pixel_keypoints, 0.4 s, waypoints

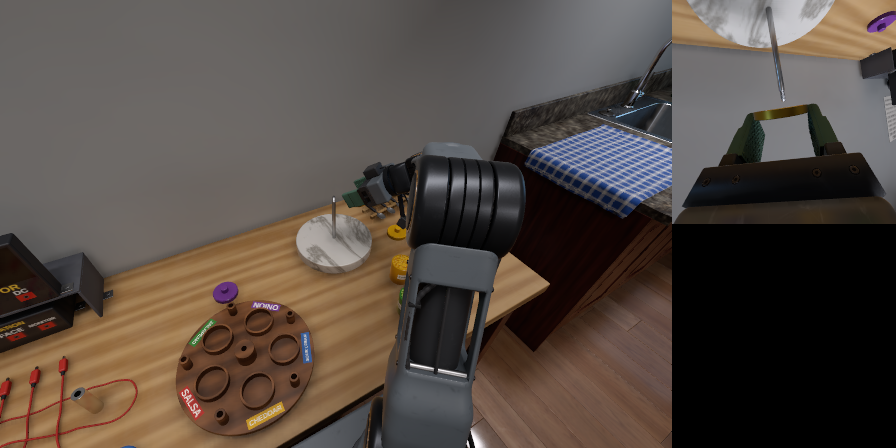R 48 -76 758, -72 18 67, -47 57 -67, 55. Base. Camera 660, 0 -75 -66

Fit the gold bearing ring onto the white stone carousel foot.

R552424497519434498506453508 B500500500
